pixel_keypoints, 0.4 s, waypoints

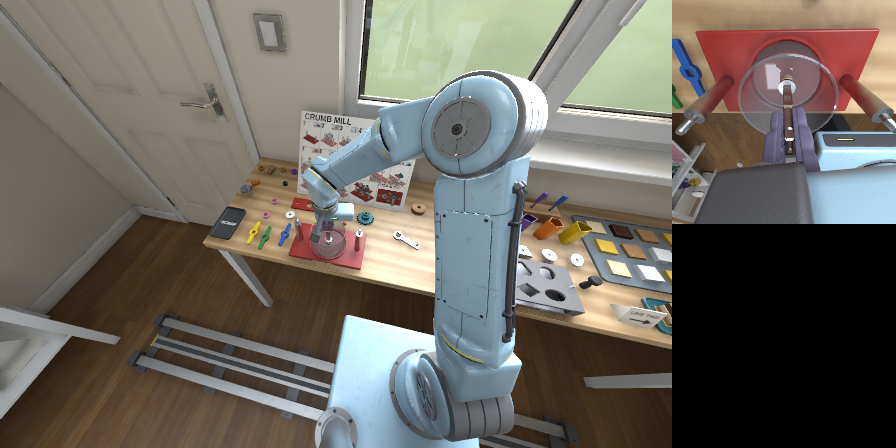R -29 8 673, 0 58 81, 100 1 0, 9. Base. Camera 660, 0 -60 -80

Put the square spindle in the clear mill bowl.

R488465511487504509493505509
